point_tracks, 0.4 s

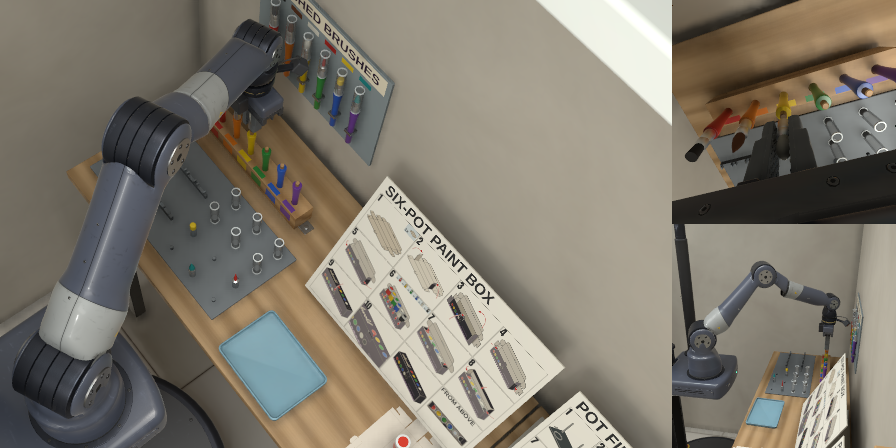R -155 -190 1596, -12 44 89, 64 72 -27, 12. Base. Camera 1509, 11 -44 -89
0: (253.4, 82.3, 1.489)
1: (246.0, 114.5, 1.600)
2: (256.7, 126.5, 1.591)
base: (0.000, 0.000, 0.000)

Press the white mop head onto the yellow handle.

0: (252.7, 89.2, 1.507)
1: (247.4, 122.6, 1.617)
2: (254.1, 130.1, 1.611)
